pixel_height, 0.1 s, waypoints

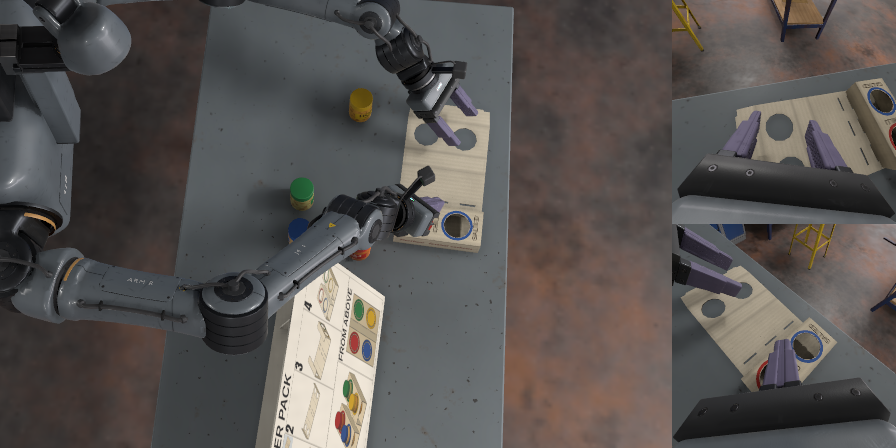R 225 1884 739, 59 72 37, 70 -22 -68, 0. L 283 1914 916, 61 70 -38, -50 -4 -87, 63. Base. Camera 1965, 2 94 35, 100 -2 0

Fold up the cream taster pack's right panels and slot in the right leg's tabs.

R438210078496458488500 L466109057504472507500 B500500500
